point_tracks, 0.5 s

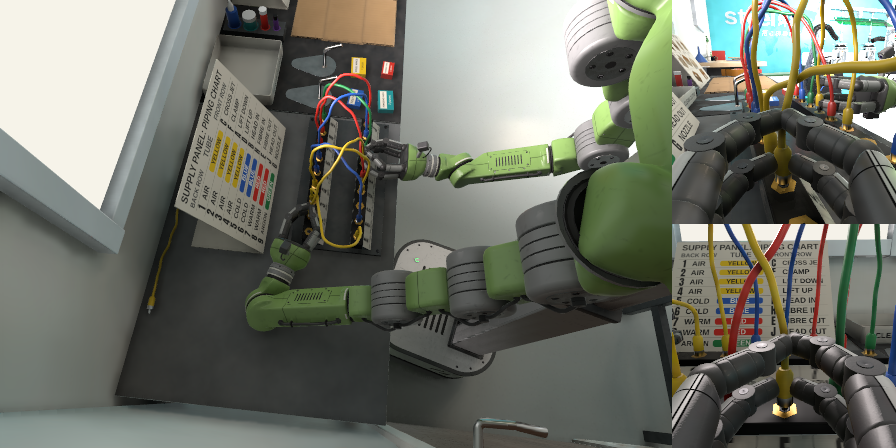R 82 -175 1050, -99 -14 -7, 11 -92 37, 0, tips 18 0 144, 18 8 148, -18 11 145, -18 -11 145. L -64 -29 983, 38 -87 32, 92 37 -9, 0, tips 19 3 146, 18 -6 147, -18 -11 146, -18 11 145. Base. Camera 1776, 3 -39 -92
0: (412.2, 162.1, 1.058)
1: (366.6, 158.4, 1.046)
2: (367.2, 151.8, 1.054)
3: (0.018, 0.000, 0.144)
4: (0.018, 0.008, 0.148)
5: (-0.018, 0.011, 0.145)
6: (-0.018, -0.011, 0.145)
10: (287.9, 255.4, 0.945)
11: (312.4, 212.6, 0.982)
12: (304.8, 209.5, 0.984)
13: (0.019, 0.003, 0.146)
14: (0.018, -0.006, 0.147)
15: (-0.018, -0.011, 0.146)
16: (-0.018, 0.011, 0.145)
base: (0.000, 0.000, 0.000)

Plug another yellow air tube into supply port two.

0: (412.0, 165.1, 1.071)
1: (366.8, 161.8, 1.061)
2: (367.4, 155.2, 1.068)
3: (0.018, 0.030, 0.122)
4: (0.018, -0.040, 0.107)
5: (-0.018, -0.033, 0.112)
6: (-0.018, 0.033, 0.112)
10: (289.1, 257.7, 0.958)
11: (313.4, 215.6, 0.996)
12: (305.8, 212.5, 0.998)
13: (0.019, -0.031, 0.120)
14: (0.018, 0.040, 0.106)
15: (-0.018, 0.033, 0.111)
16: (-0.018, -0.032, 0.112)
